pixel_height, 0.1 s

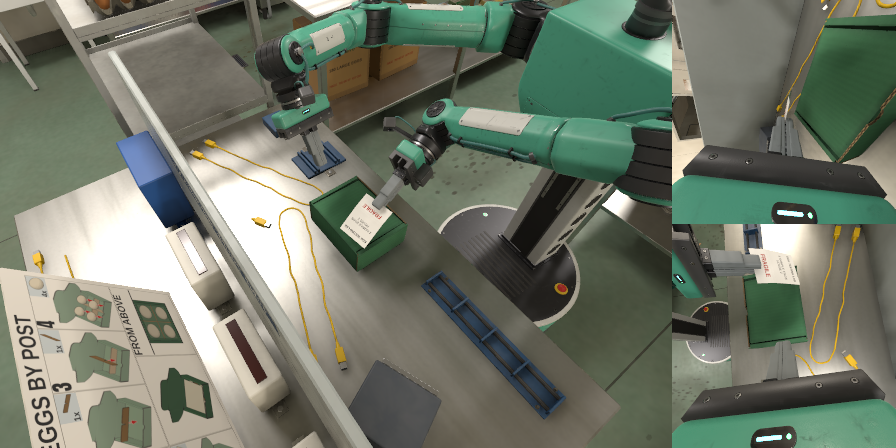R -45 564 581, 32 86 -39, -79 2 -61, 0. L 76 586 477, -64 43 -64, 31 90 30, 0. Base. Camera 726, -2 81 59, 100 2 0

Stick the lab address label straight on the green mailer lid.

R319158162500500500504 L373189134506511495501 B500500500
